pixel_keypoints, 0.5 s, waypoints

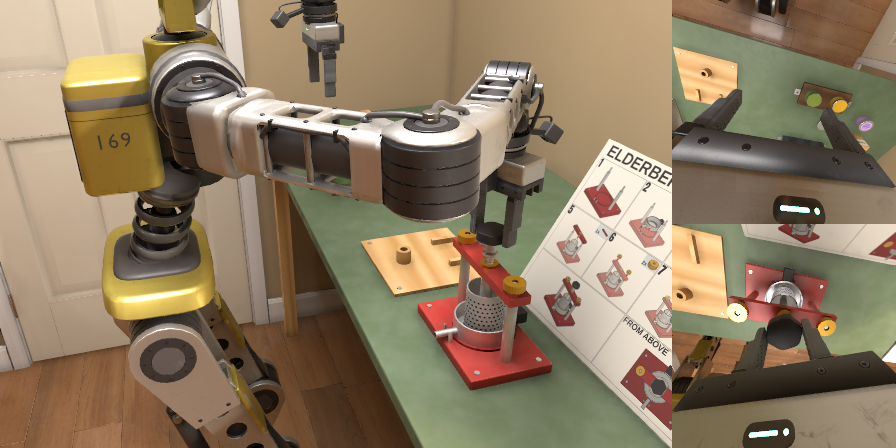R 224 10 879, 3 89 46, 63 34 -70, 47. L -28 -283 1239, 3 89 46, -28 -44 85, 110. Base. Camera 1417, -3 -89 -46

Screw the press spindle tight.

R662391500658496502650523499 L483197500 B500500500
